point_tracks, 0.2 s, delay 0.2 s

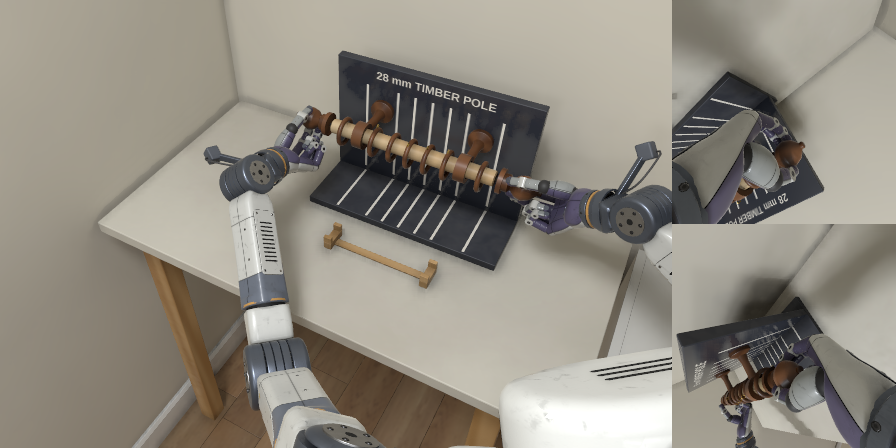R 302 -65 1023, -87 -34 37, 28 28 92, 21, tips 14 29 124, 24 65 125, 6 65 124, -10 40 59, -20 39 54. L -49 -199 1164, 46 -84 28, -22 -41 -88, 34, tips 15 -22 124, 24 -71 125, 7 -72 125, -10 -41 60, -21 -40 54. Base. Camera 866, -2 -70 -71
0: (586.1, 208.2, 0.979)
1: (513.8, 180.4, 1.004)
2: (513.9, 188.5, 1.041)
3: (0.014, 0.029, 0.124)
4: (0.024, 0.065, 0.125)
5: (0.006, 0.065, 0.124)
6: (-0.010, 0.040, 0.059)
7: (-0.020, 0.039, 0.054)
10: (279.2, 170.5, 1.131)
11: (305.9, 111.3, 1.140)
12: (313.1, 127.2, 1.188)
13: (0.015, -0.022, 0.124)
14: (0.024, -0.071, 0.125)
15: (0.007, -0.072, 0.125)
16: (-0.010, -0.041, 0.060)
17: (-0.021, -0.040, 0.054)
base: (0.000, 0.000, 0.000)

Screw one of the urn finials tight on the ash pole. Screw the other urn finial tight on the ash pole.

0: (585.7, 207.7, 0.980)
1: (514.4, 179.2, 1.012)
2: (512.2, 189.4, 1.033)
3: (0.017, 0.047, 0.119)
4: (0.022, 0.058, 0.123)
5: (0.006, 0.058, 0.121)
6: (-0.011, 0.042, 0.056)
7: (-0.020, 0.040, 0.052)
10: (289.9, 180.2, 1.178)
11: (305.8, 119.3, 1.149)
12: (314.3, 123.4, 1.186)
13: (0.017, -0.036, 0.121)
14: (0.023, -0.064, 0.124)
15: (0.006, -0.065, 0.123)
16: (-0.010, -0.042, 0.057)
17: (-0.021, -0.041, 0.052)
